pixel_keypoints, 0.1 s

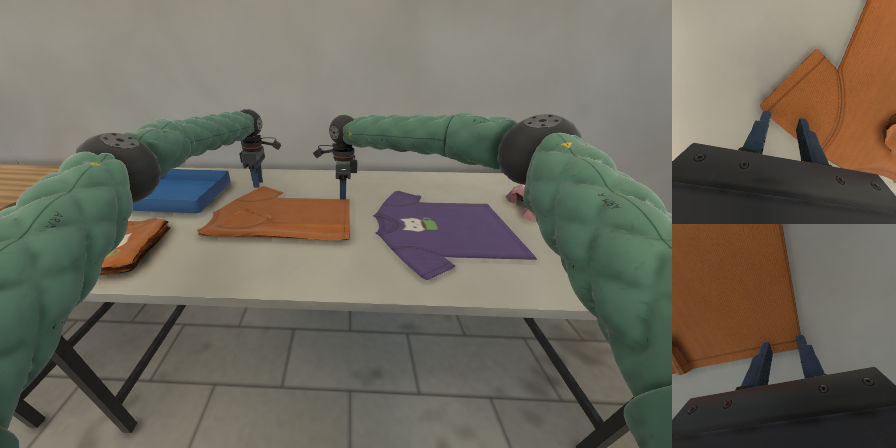R 24 -106 925, 0 85 53, 3 -53 85, 35. L -290 -157 1005, 0 85 53, -3 53 -85, 37. Base. Camera 443, 0 -85 -53

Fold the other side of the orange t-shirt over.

R506403502 L417389502
